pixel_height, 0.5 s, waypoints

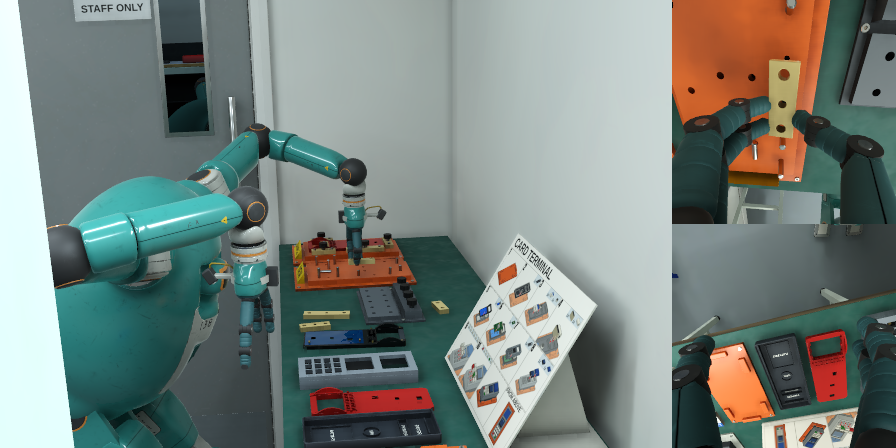R -157 549 1334, 0 100 1, 12 -1 99, 126, tips 0 -75 146, 12 74 147, -12 74 147. L 31 649 2124, 1 100 4, 7 4 -100, 17, tips 0 15 143, 12 -19 146, -12 -19 146. Base. Camera 720, -1 25 97, 100 4 0

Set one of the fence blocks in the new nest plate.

R254340171 L338258072501500500485t500470482i500530487m500530486 B500500500
